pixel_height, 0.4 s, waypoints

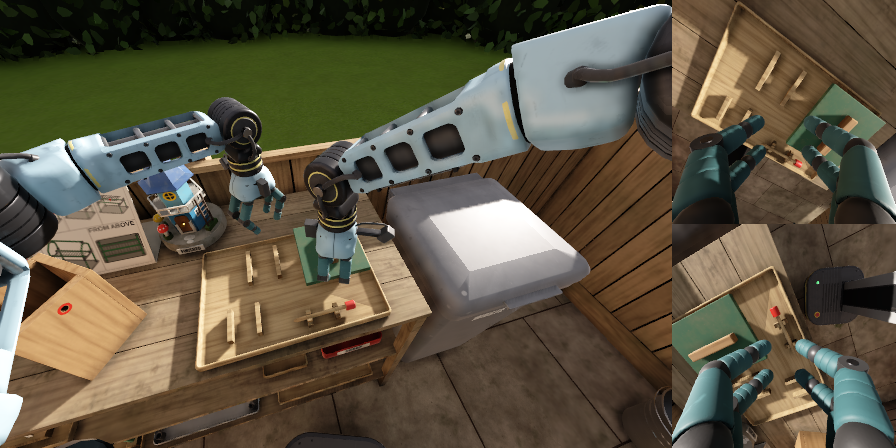R 3 426 280, 1 100 -1, -14 -1 -99, 24, tips 18 -20 131, 19 20 131, -19 20 131, -19 -20 131. L -168 420 408, -1 100 -1, 64 2 77, 40, tips 19 28 131, 19 -28 131, -19 -28 131, -19 28 131. Base. Head 4 47. Camera 652, 0 73 68, 100 0 0

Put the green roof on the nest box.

R335299080501452501499i500499499m500500500r500500500 L326230136501565498500t500500500i500500500m500499500r500501500 B500500500
